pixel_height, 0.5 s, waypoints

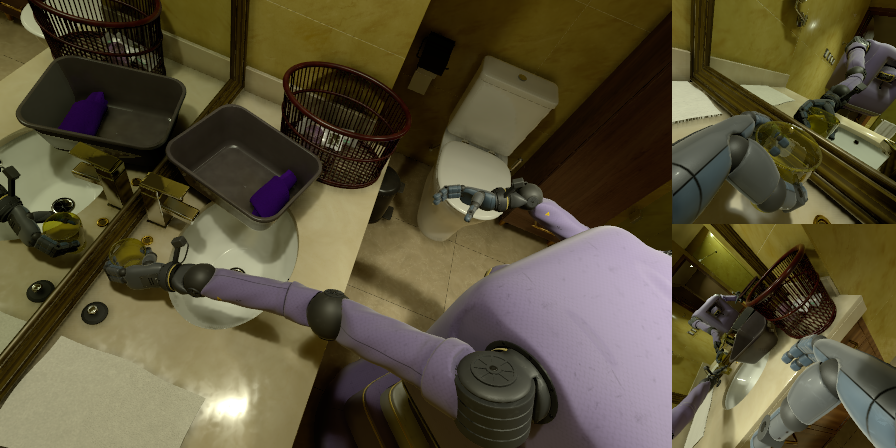R 492 748 589, -77 19 -61, -52 36 77, 83, tips 17 -11 104, 26 92 107, 7 92 107. L -270 885 422, -51 50 70, 81 0 59, 49, tips 17 -8 105, 26 -73 106, 7 -73 106. Camera 937, 20 82 54, 97 -23 0

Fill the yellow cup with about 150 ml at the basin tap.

R452207189500500500500 L128257053500500500485t502474496i500520495m500511498
